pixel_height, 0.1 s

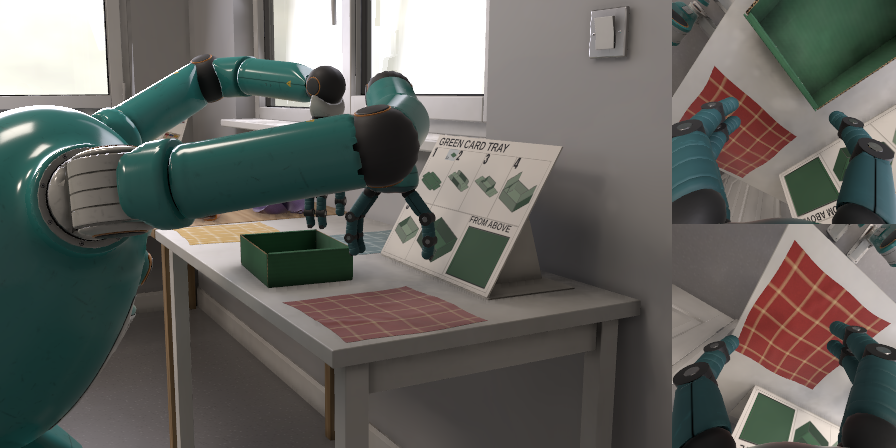R 84 240 1192, 2 100 -2, -89 2 46, 101, tips 0 -60 146, 12 58 147, -12 57 147. L -15 225 1434, 1 100 3, 36 -3 93, 101, tips 0 61 146, 12 -57 147, -12 -58 147. Base. Camera 365, 0 17 99, 100 1 0

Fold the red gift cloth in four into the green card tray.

R392251117500491501486t500505500i500489500m500488500 L331214138499507500486t500495499i500512500m500511500 B500500500
